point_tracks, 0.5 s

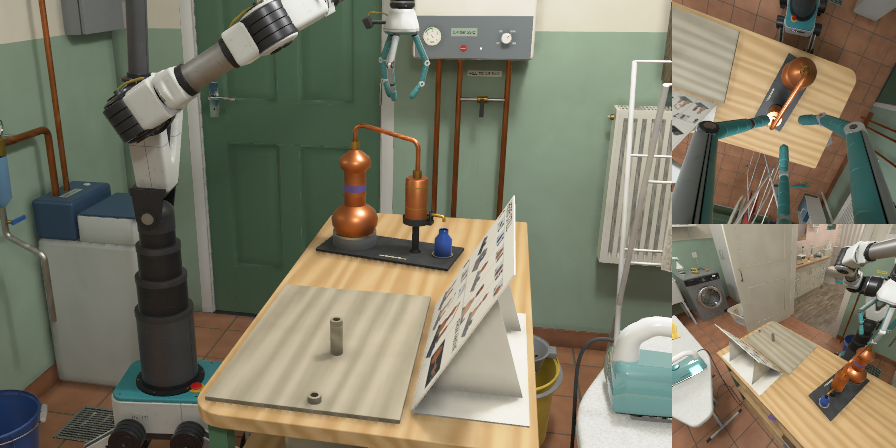R 153 -318 1796, -1 94 33, 41 -30 86, 50, tips 0 -31 199, 27 16 199, -27 16 199. Base. Camera 1522, -1 -95 -33
0: (399.7, 43.0, 1.757)
1: (392.8, 95.4, 1.766)
2: (402.4, 91.3, 1.827)
3: (0.000, -0.031, 0.199)
4: (0.027, 0.016, 0.199)
5: (-0.027, 0.016, 0.199)
base: (0.000, 0.000, 0.000)

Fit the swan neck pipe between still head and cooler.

0: (399.1, 40.6, 1.756)
1: (393.2, 93.0, 1.764)
2: (402.8, 89.0, 1.825)
3: (0.000, -0.032, 0.200)
4: (0.027, 0.015, 0.199)
